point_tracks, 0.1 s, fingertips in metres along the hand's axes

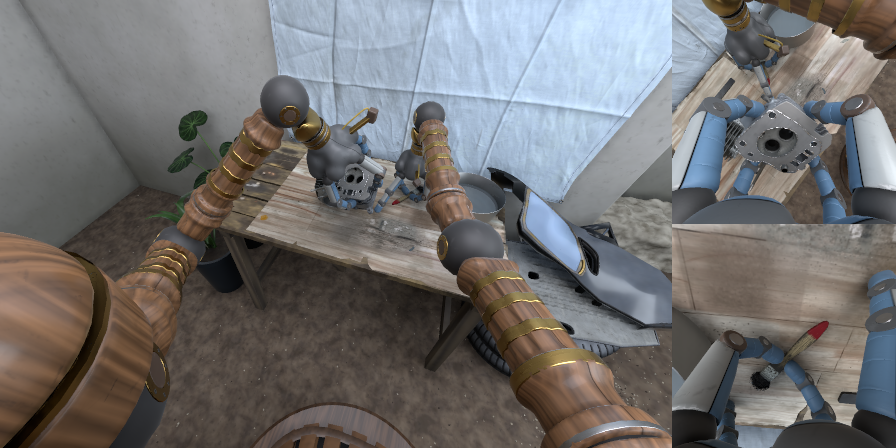R 251 -95 962, 0 68 73, -53 -62 58, 9, tips 0 -14 163, 137 0 165, 0 15 162, -137 0 165. L 58 -109 696, 51 34 79, 79 19 -59, 86, tips 0 51 178, 50 -1 178, 1 -55 178, -58 -1 178. Camera 642, 0 -68 -73
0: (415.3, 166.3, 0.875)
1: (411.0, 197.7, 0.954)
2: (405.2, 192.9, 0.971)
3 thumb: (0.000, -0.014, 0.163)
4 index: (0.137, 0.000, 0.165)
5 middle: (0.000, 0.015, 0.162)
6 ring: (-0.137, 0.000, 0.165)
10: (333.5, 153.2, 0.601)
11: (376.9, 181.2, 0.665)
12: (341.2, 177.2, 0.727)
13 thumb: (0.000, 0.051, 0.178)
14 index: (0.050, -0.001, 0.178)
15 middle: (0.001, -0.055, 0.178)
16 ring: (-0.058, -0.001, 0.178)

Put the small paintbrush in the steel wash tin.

0: (416.2, 163.4, 0.868)
1: (411.3, 194.8, 0.948)
2: (406.3, 190.7, 0.963)
3 thumb: (0.000, -0.013, 0.162)
4 index: (0.132, 0.000, 0.168)
5 middle: (0.000, 0.011, 0.161)
6 ring: (-0.133, 0.000, 0.168)
10: (333.3, 152.4, 0.599)
11: (374.0, 180.3, 0.667)
12: (343.4, 176.8, 0.720)
13 thumb: (-0.001, 0.031, 0.171)
14 index: (0.029, 0.000, 0.171)
15 middle: (-0.011, -0.016, 0.162)
16 ring: (-0.017, -0.013, 0.162)
